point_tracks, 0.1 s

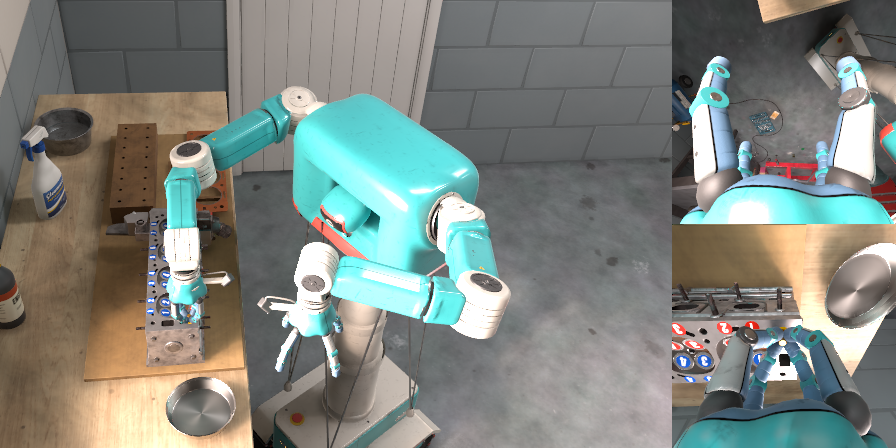R -323 202 1638, -7 75 66, -60 50 -63, 6, tips 0 -11 122, 8 0 123, 0 9 123, -11 0 123. L -48 232 1412, -7 73 68, -66 -55 51, 126, tips 0 73 123, 73 0 123, 0 -73 123, -73 0 123. Base. Camera 1441, 8 -73 -68
0: (184.8, 276.5, 1.559)
1: (192.5, 311.4, 1.647)
2: (184.1, 318.2, 1.630)
3: (0.000, -0.011, 0.122)
4: (0.008, 0.000, 0.123)
5: (0.000, 0.009, 0.123)
6: (-0.011, 0.000, 0.123)
10: (313.0, 303.8, 1.330)
11: (285.4, 321.7, 1.449)
12: (335.0, 370.3, 1.374)
13: (0.000, 0.073, 0.123)
14: (0.073, 0.000, 0.123)
15: (0.000, -0.073, 0.123)
16: (-0.073, 0.000, 0.123)
base: (0.000, 0.000, 0.000)

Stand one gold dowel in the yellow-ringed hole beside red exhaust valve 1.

0: (184.8, 276.1, 1.558)
1: (193.1, 310.6, 1.646)
2: (183.5, 318.3, 1.628)
3: (0.000, -0.013, 0.122)
4: (0.011, 0.000, 0.123)
5: (0.000, 0.011, 0.123)
6: (-0.013, 0.000, 0.123)
